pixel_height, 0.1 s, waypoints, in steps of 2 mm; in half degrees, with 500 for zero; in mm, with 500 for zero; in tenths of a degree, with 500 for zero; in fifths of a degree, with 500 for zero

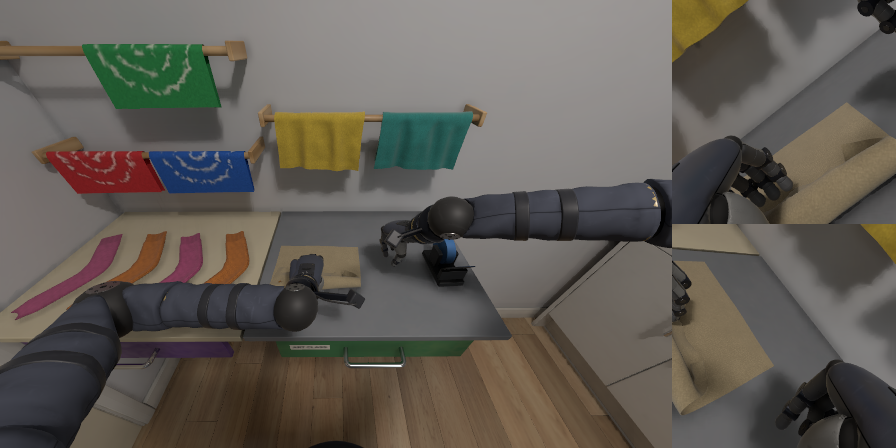R 139 430 395, 0 100 0, -42 0 91, 9, tips 15 29 125, 15 63 126, 7 44 74, -10 40 66, -22 39 59. L -50 486 365, 0 94 34, 0 34 -94, 42, tips 15 -18 124, 21 -76 125, 4 -76 125, -13 -76 122, -28 -78 110. Base. Head 0 39. Camera 1315, 0 63 78, 100 0 0

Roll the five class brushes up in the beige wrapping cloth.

R389256442500500500501t500500500i500500501m500500500r500500500l500500500 L316280413499500500501t500500500i500500500m500500499r500500500l500500500 B499500500 E496499
